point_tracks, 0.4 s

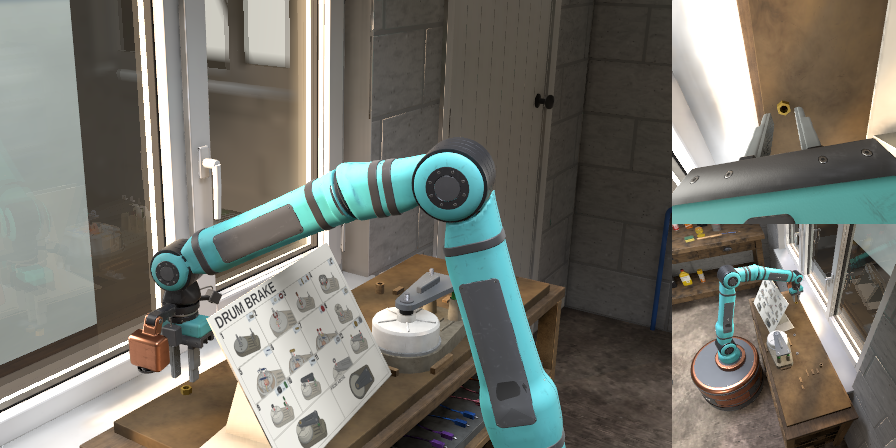R -293 289 1664, 0 95 31, 91 13 -39, 31. Base. Camera 1564, 1 -95 -31
0: (180.7, 315.1, 1.627)
1: (173.2, 369.1, 1.674)
2: (195.0, 374.4, 1.654)
base: (0.000, 0.000, 0.000)

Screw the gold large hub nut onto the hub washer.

0: (181.4, 316.6, 1.630)
1: (173.9, 370.5, 1.677)
2: (195.7, 375.8, 1.657)
